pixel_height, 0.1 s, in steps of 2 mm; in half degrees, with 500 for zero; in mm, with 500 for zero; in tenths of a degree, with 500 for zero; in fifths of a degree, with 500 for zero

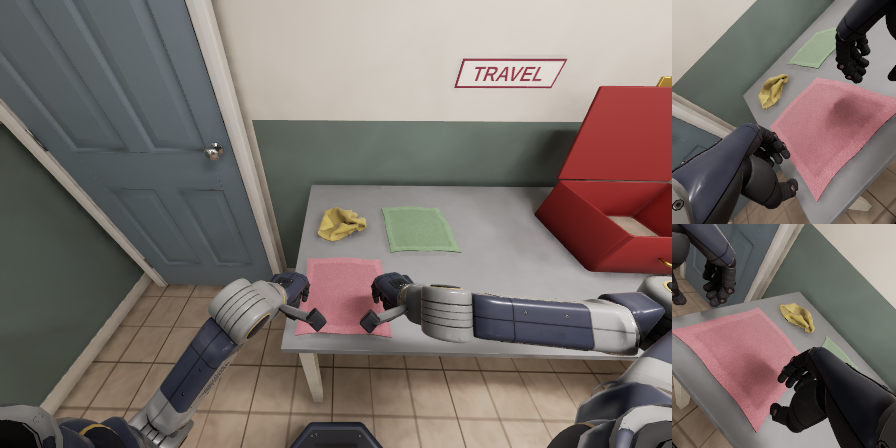R 112 510 266, -1 100 3, -25 -3 97, 30, tips 14 24 124, 21 69 125, 4 70 125, -13 70 122, -28 71 109. L -90 511 270, 1 100 3, -25 4 -97, 30, tips 15 -24 124, 21 -69 125, 4 -70 125, -13 -70 121, -28 -72 109. Base. Head 0 42. Camera 1407, 0 67 74, 100 0 0

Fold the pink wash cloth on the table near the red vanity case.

R382311437501501500500t500500500i500500500m500500500r500500500l500500500 L300309437500501500500t500500500i500500500m500499500r500500500l500500500 B500500500
